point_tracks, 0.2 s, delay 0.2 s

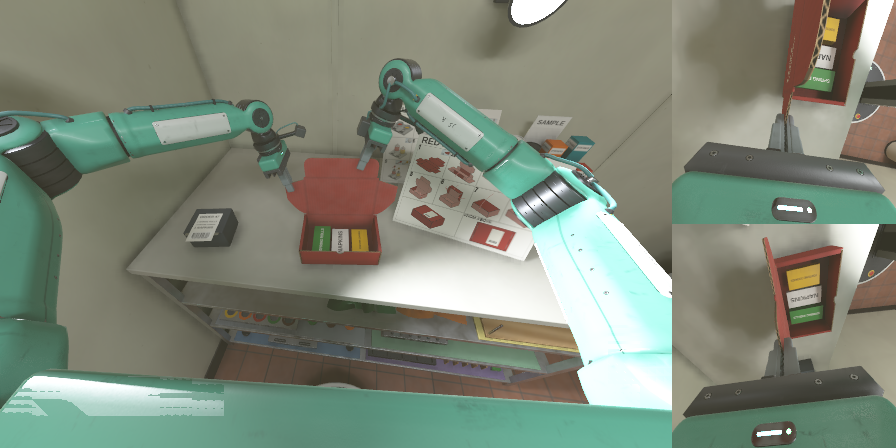R 69 -163 607, -31 65 70, -3 72 -69, 2. L -136 -111 669, 27 68 68, -6 72 -69, 2. Base. Head 3 47. Camera 600, 0 -67 -74
0: (380.2, 120.2, 0.524)
1: (360.2, 160.9, 0.615)
2: (360.6, 165.3, 0.600)
10: (270.4, 149.5, 0.587)
11: (288.6, 188.0, 0.661)
12: (290.0, 183.6, 0.676)
base: (0.000, 0.000, 0.000)
head: (0.054, 0.826)

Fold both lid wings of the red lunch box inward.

0: (380.9, 123.7, 0.515)
1: (360.3, 161.0, 0.614)
2: (360.5, 165.8, 0.602)
10: (271.1, 148.1, 0.593)
11: (288.9, 187.0, 0.664)
12: (290.3, 183.2, 0.678)
